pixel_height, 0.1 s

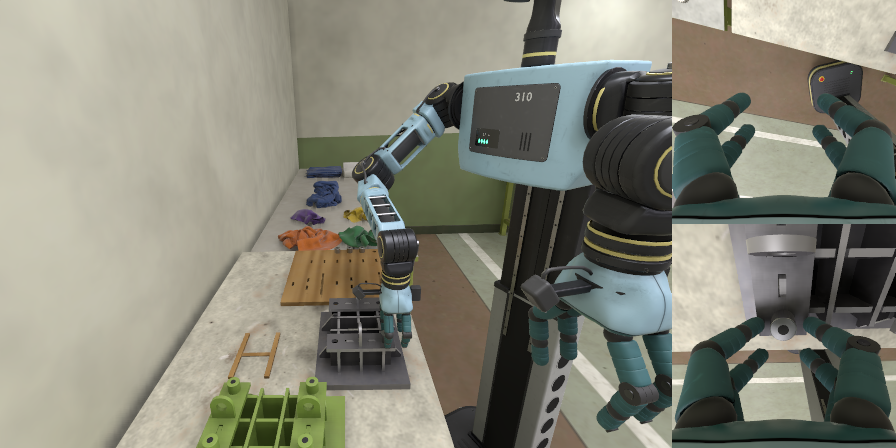R 116 498 619, 1 100 2, 1 -2 100, 36, tips 18 -26 131, 19 26 131, -19 25 131, -19 -25 131. L 246 272 263, 0 100 0, -20 0 98, 63, tips 19 39 131, 19 -40 131, -19 -40 131, -19 40 131. Base. Camera 583, -1 35 94, 100 3 0

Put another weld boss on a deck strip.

R393331091500500500501t500499500i500500500m500500500r500500500 L586377311500500500499t500500500i500500500m500500500r500500500 B500500500
